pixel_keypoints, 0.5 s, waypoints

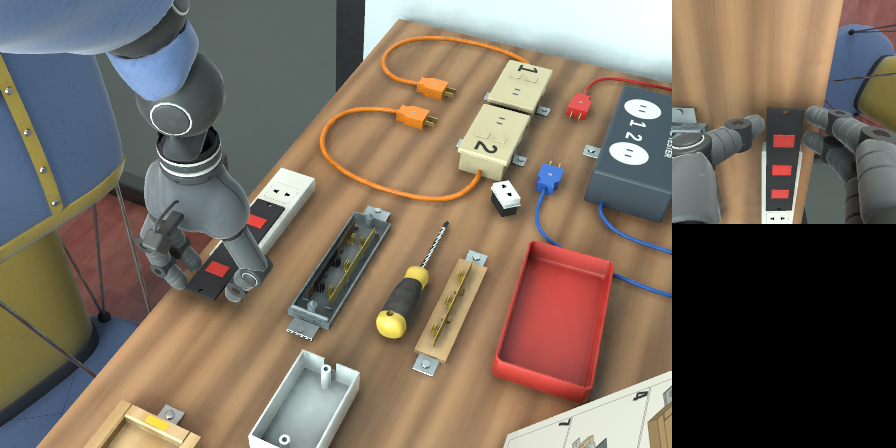R -144 60 835, -3 66 75, -90 -35 26, 44, tips 0 -33 176, 15 33 178, -15 33 178. Base. Camera 660, 1 -71 -70

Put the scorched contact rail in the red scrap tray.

R359435471397565473344533475t500498500i500500500m500500500
